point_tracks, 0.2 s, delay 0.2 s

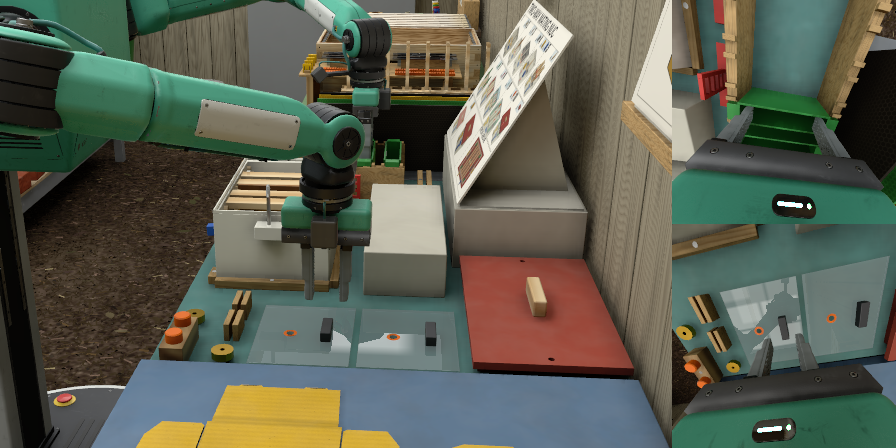R -12 86 1135, -1 93 37, 100 4 -8, 34. L 58 -148 1676, 0 93 36, 8 -36 93, 88. Base. Camera 1344, 0 -93 -36
0: (326.3, 202.5, 1.091)
1: (305.3, 287.7, 1.137)
2: (346.3, 289.6, 1.133)
10: (365.9, 84.5, 1.632)
11: (366.5, 138.4, 1.726)
12: (363.8, 154.2, 1.626)
base: (0.000, 0.000, 0.000)

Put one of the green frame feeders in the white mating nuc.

0: (326.1, 202.4, 1.090)
1: (305.1, 287.6, 1.137)
2: (346.1, 289.6, 1.133)
10: (365.7, 89.1, 1.635)
11: (366.5, 141.5, 1.737)
12: (363.4, 160.1, 1.621)
